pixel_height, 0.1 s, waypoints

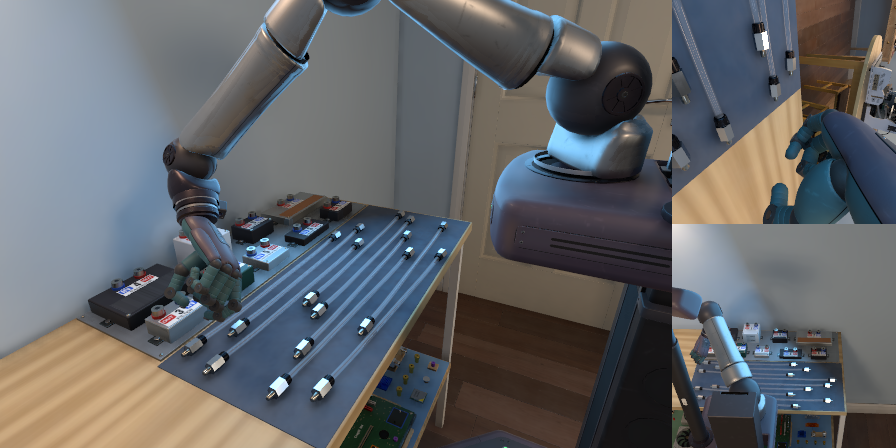R -214 345 471, -42 71 -56, 90 27 -34, 15, tips 17 26 106, 17 69 107, 6 43 74, -10 40 66, -22 39 60. Base. Camera 451, -1 40 91, 100 3 0

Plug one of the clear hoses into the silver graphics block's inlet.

R197323091483514493501t500500500i500500500m500500500r500500500l500500500 B500500500
